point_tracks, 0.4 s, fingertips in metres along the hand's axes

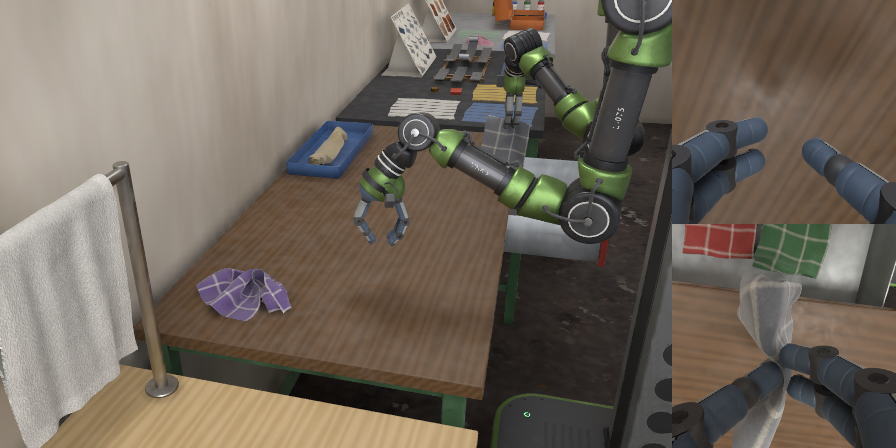R 487 -285 1829, 2 90 44, -7 44 -89, 0, tips 0 -9 144, 12 6 146, -12 8 146. L 95 25 1351, 3 89 45, -100 4 -3, 23, tips 0 21 146, 12 -19 147, -12 -19 147. Base. Camera 1585, -3 -89 -45
0: (513.2, 78.7, 1.776)
1: (508.3, 120.2, 1.838)
2: (509.5, 122.4, 1.820)
3 thumb: (0.000, -0.009, 0.144)
4 index: (0.012, 0.006, 0.146)
5 middle: (-0.012, 0.008, 0.146)
10: (381.1, 181.7, 1.297)
11: (370.5, 235.5, 1.350)
12: (391.0, 234.6, 1.351)
13 thumb: (0.000, 0.021, 0.146)
14 index: (0.012, -0.019, 0.147)
15 middle: (-0.012, -0.019, 0.147)
base: (0.000, 0.000, 0.000)

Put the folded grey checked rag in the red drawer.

0: (536.9, 75.3, 1.824)
1: (531.9, 115.8, 1.886)
2: (532.6, 117.9, 1.868)
3 thumb: (0.000, -0.003, 0.142)
4 index: (0.012, 0.000, 0.143)
5 middle: (-0.012, 0.002, 0.144)
15 middle: (-0.012, -0.020, 0.147)
